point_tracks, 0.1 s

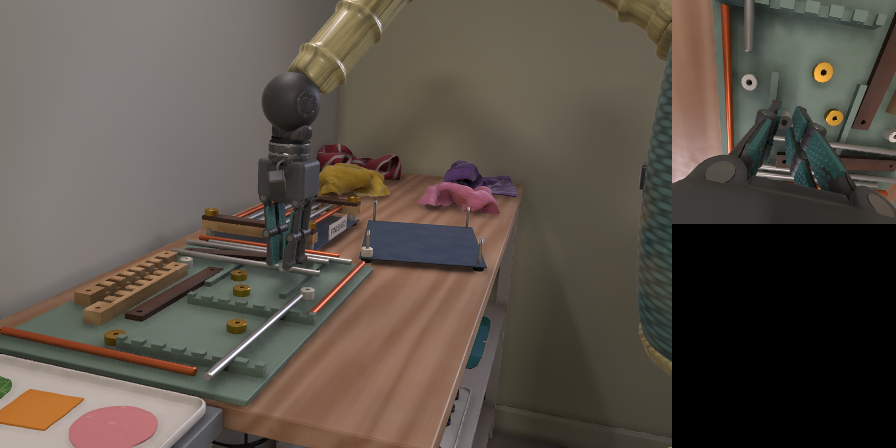R -78 44 1052, -5 97 25, -89 -16 43, 16. Base. Camera 366, 5 -97 -24
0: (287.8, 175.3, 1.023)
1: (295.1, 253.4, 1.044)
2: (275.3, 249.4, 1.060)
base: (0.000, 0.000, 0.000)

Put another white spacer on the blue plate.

0: (298.4, 151.6, 1.020)
1: (303.8, 230.1, 1.043)
2: (287.6, 227.2, 1.055)
